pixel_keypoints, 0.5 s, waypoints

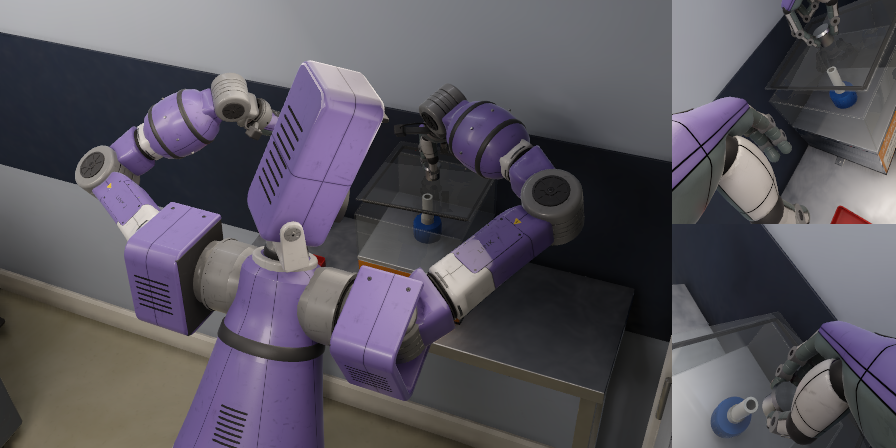R 192 -110 1744, 10 80 60, -5 -60 80, 20, tips 15 28 124, 24 62 125, 6 64 125, -10 43 56. L -81 -120 1766, 8 75 65, -86 38 -33, 56, tips 15 -11 124, 24 -82 125, 6 -82 126, -10 -40 66. Base. Camera 1380, -7 -75 -65

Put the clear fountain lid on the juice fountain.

R588347508591429511590419505t502520494i498489497m500490496r500500500 L443338501433422500469400501t500500500i500500500m500500500r500500500 B500500500
